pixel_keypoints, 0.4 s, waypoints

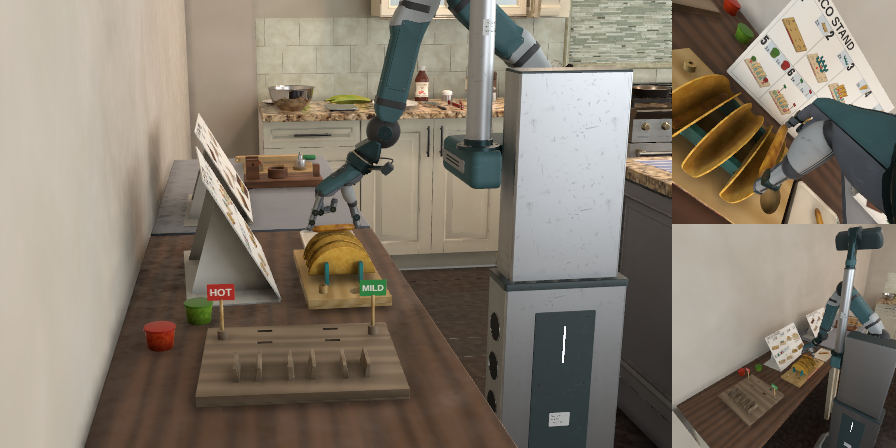R -6 0 1947, -1 95 32, -98 5 -17, 65, tips 16 -7 124, 15 101 125, 6 44 68. Base. Camera 597, -1 -97 -25

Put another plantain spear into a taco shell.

R497426500512501500482504501t499504501i500497501m500500500 B500500500
